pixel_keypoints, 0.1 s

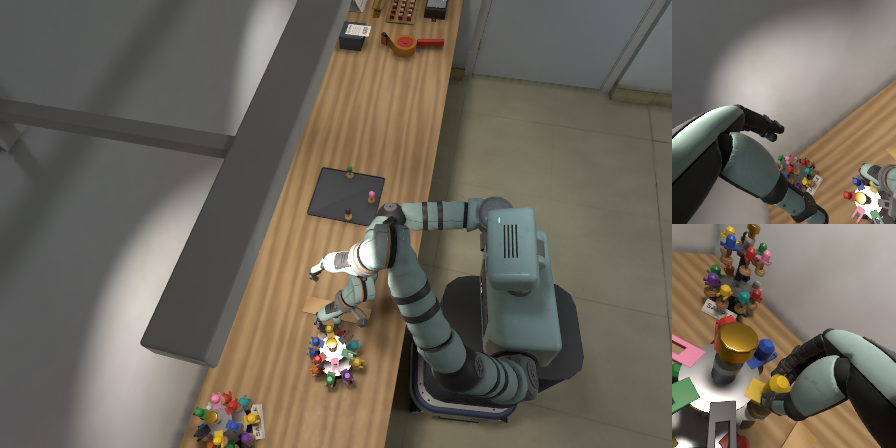R -20 306 1295, 5 70 71, -100 5 3, 15, tips 14 25 105, 17 53 106, 4 53 105. L 8 108 926, 6 49 87, 99 7 -10, 81, tips 13 10 103, 18 -89 104, 3 -90 105. Base. Camera 1498, -6 -49 -87

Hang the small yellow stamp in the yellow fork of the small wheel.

R485621500493655501486657499t501511497i499492498m500496499 L500538500 B500500500
